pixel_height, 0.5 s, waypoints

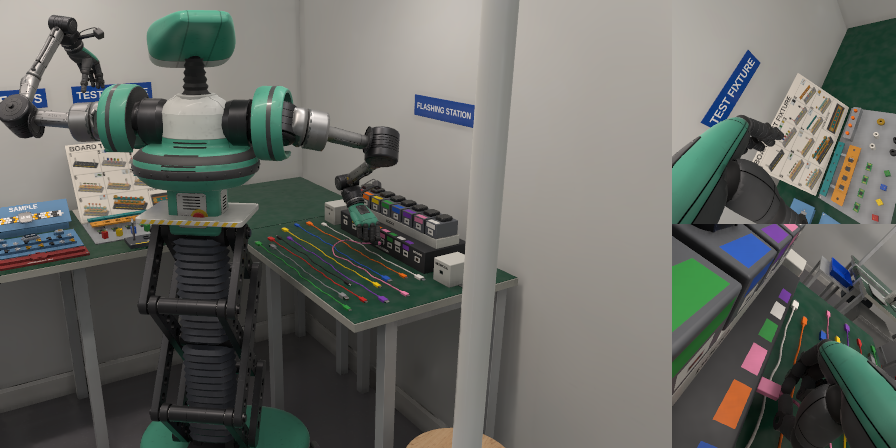R 111 733 1942, 7 100 -3, 46 -6 -88, 0, tips 16 41 106, 19 55 108, 7 43 70, -10 41 62, -21 39 56. L -785 253 2117, 0 100 0, -12 0 -99, 96, tips 15 12 123, 21 -106 124, 4 -106 125, -13 -107 122, -28 -104 102. Base. Camera 763, 0 32 95, 100 0 0

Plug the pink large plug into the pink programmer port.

R369244032500500500500t502510494i502490494m500500498r499500498l500501499 L092086510500500500500 B500500501
